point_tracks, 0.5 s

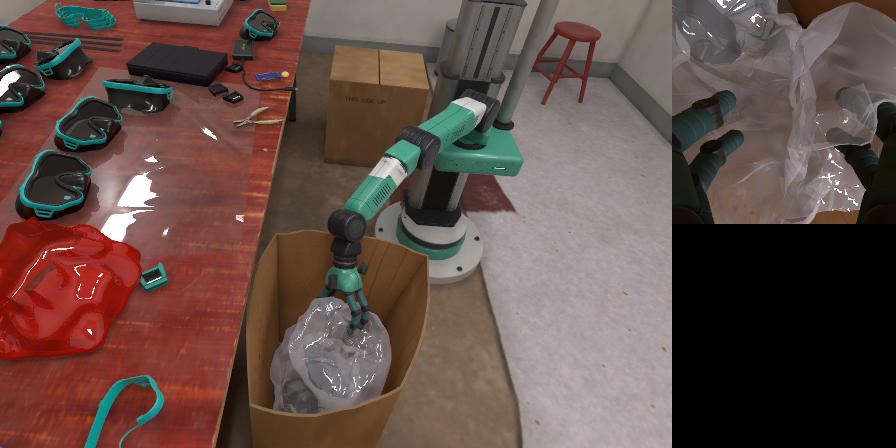R 14 248 1097, -5 97 23, 76 19 -62, 75, tips 18 -44 147, 18 47 146, -18 44 147, -18 -43 147. Camera 1373, 8 -71 -70
0: (343.0, 275.6, 1.069)
1: (326.6, 313.9, 1.127)
2: (355.2, 326.1, 1.067)
3: (0.018, -0.044, 0.147)
4: (0.018, 0.047, 0.146)
5: (-0.018, 0.044, 0.147)
6: (-0.018, -0.043, 0.147)

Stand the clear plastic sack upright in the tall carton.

0: (346.0, 272.3, 1.060)
1: (329.9, 311.3, 1.116)
2: (357.6, 322.9, 1.059)
3: (0.018, -0.044, 0.146)
4: (0.018, 0.043, 0.147)
5: (-0.018, 0.044, 0.146)
6: (-0.018, -0.044, 0.147)
